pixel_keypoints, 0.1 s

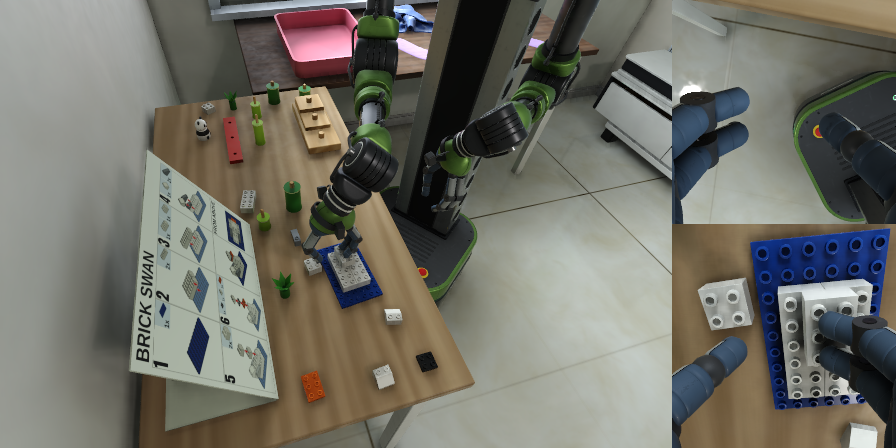R -8 62 804, -1 64 76, 93 -28 25, 43, tips 0 -31 145, 12 29 147, -12 29 147. L 233 -61 893, -25 75 62, -37 -66 65, 42, tips 0 30 146, 12 -29 147, -12 -29 147. Base. Camera 1464, 2 -65 -76

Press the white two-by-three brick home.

R496481490481545489511531492t500500500i500506501m500506502 L618396500588448502603474497t500500500i500500500m500500500 B500500500
